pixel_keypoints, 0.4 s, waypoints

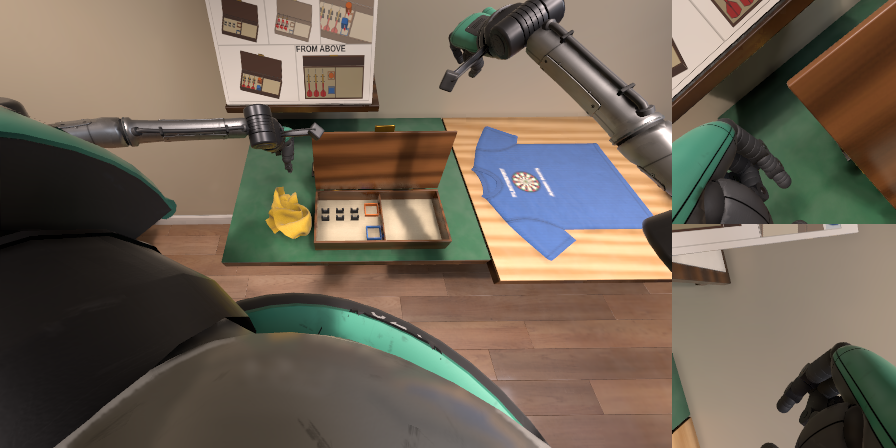R 288 -351 537, 46 1 89, -46 -85 25, 16, tips 15 25 124, 15 68 125, 6 43 75, -10 40 66, -21 39 60. L -126 -172 671, 0 50 86, 1 86 -50, 17, tips 15 -24 125, 15 -69 126, 6 -43 75, -10 -40 66, -21 -39 59. Base. Head 24 59. Camera 636, 0 -50 -86

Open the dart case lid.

R628221528616308529612294532t500500500i500500500m500500500r500500500l501500500 L446351500453412503454401497t500500500i499500500m500500500r500500500l499500500 B500500500 E500500
